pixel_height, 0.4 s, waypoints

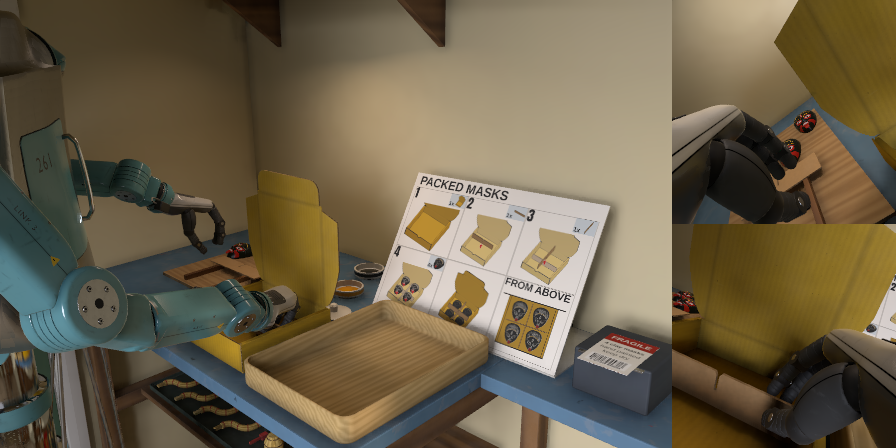R -131 530 1111, -10 83 55, 69 -34 64, 12, tips 15 34 124, 24 61 125, 6 60 125. L -287 441 1343, 24 97 10, -67 24 -71, 26, tips 15 -26 124, 22 -67 125, 4 -67 125. Base. Camera 571, -1 29 96, 100 3 0

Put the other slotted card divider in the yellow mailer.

R274325041500500500499t500500500i500500500m500500500 L224220136510502527501t500500500i500500500m500500500 B500500500
